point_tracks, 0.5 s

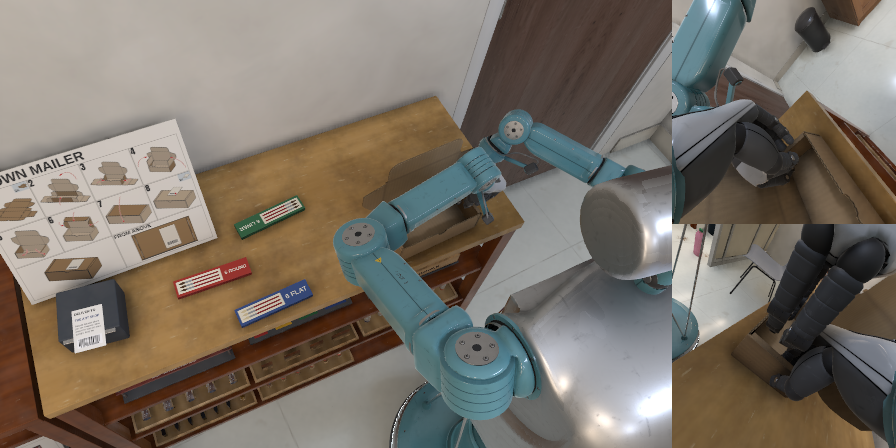R 298 -63 1352, -4 50 87, -89 38 -26, 3, tips 16 34 123, 21 51 125, 4 52 125. L 311 -51 1269, -26 39 88, -83 37 -41, 13, tips 15 -33 124, 21 -61 125, 4 -61 125. Base. Camera 1964, 3 -50 -87
0: (470.5, 168.0, 1.248)
1: (462.2, 195.2, 1.355)
2: (454.3, 198.7, 1.349)
3: (0.016, 0.034, 0.123)
4: (0.021, 0.051, 0.125)
5: (0.004, 0.052, 0.125)
10: (499.3, 175.8, 1.163)
11: (466.5, 203.2, 1.262)
12: (477.2, 198.0, 1.276)
13: (0.015, -0.033, 0.124)
14: (0.021, -0.061, 0.125)
15: (0.004, -0.061, 0.125)
base: (0.000, 0.000, 0.000)

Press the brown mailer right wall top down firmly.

0: (470.6, 169.1, 1.252)
1: (462.1, 196.4, 1.358)
2: (455.2, 199.5, 1.353)
3: (0.019, 0.067, 0.106)
4: (0.019, 0.027, 0.110)
5: (0.005, 0.037, 0.117)
10: (496.5, 181.4, 1.187)
11: (464.5, 207.8, 1.286)
12: (475.2, 202.6, 1.300)
13: (0.015, -0.032, 0.124)
